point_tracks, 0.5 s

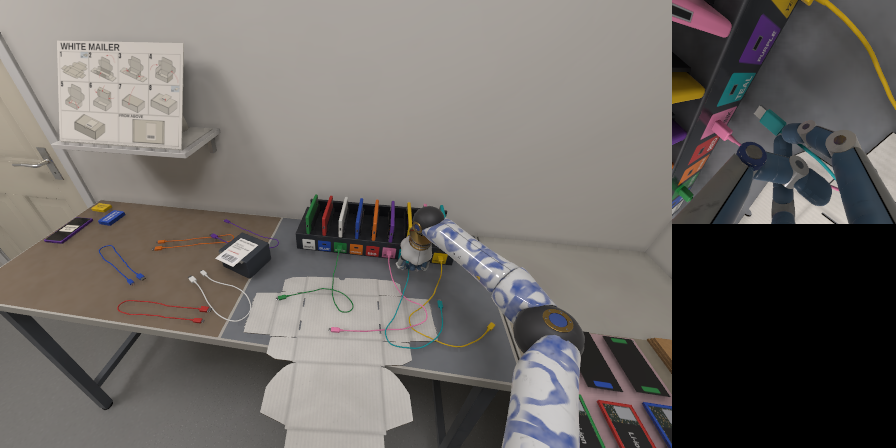R 230 128 943, 2 54 84, -8 84 -53, 12, tips 0 28 99, 5 4 143, -7 3 144. Base. Camera 720, 0 -80 -60
0: (416.4, 245.8, 0.842)
1: (408.2, 259.2, 0.952)
2: (408.8, 268.6, 0.935)
3: (0.000, 0.028, 0.099)
4: (0.005, 0.004, 0.143)
5: (-0.007, 0.003, 0.144)
base: (0.000, 0.000, 0.000)

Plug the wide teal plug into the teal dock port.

0: (415.4, 242.8, 0.857)
1: (407.9, 256.8, 0.965)
2: (408.1, 262.6, 0.955)
4: (0.000, 0.002, 0.140)
5: (-0.003, 0.004, 0.142)
